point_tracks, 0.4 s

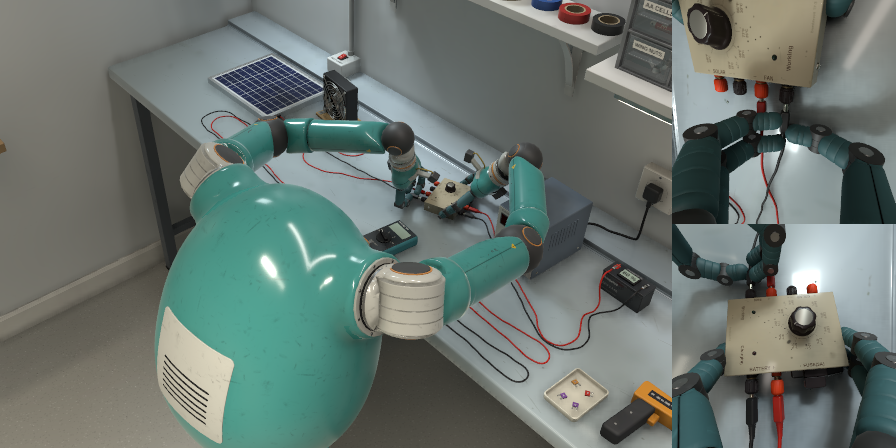R 285 -57 1809, -51 35 79, 56 -56 61, 103, tips 0 -60 146, 12 60 147, -12 61 146. L 183 -68 1836, 21 50 84, -48 80 -35, 1, tips 0 10 129, 12 -10 131, -12 -6 130. Base. Camera 1147, -1 -76 -65
0: (488.7, 179.0, 1.714)
1: (442.7, 213.2, 1.771)
2: (466.7, 185.3, 1.846)
3: (0.000, -0.060, 0.146)
4: (0.012, 0.060, 0.147)
5: (-0.012, 0.061, 0.146)
10: (404.0, 167.2, 1.735)
11: (408.7, 198.4, 1.832)
12: (412.5, 191.6, 1.839)
13: (0.000, 0.010, 0.129)
14: (0.012, -0.010, 0.131)
15: (-0.012, -0.006, 0.130)
base: (0.000, 0.000, 0.000)

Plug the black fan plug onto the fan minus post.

0: (486.2, 179.8, 1.719)
1: (441.5, 212.0, 1.778)
2: (462.9, 188.3, 1.846)
3: (0.000, -0.015, 0.142)
4: (0.012, 0.019, 0.144)
5: (-0.012, 0.021, 0.145)
10: (406.7, 168.2, 1.732)
11: (411.5, 199.2, 1.829)
12: (415.2, 192.6, 1.836)
13: (0.000, -0.011, 0.111)
14: (0.012, 0.010, 0.118)
15: (-0.012, 0.012, 0.117)
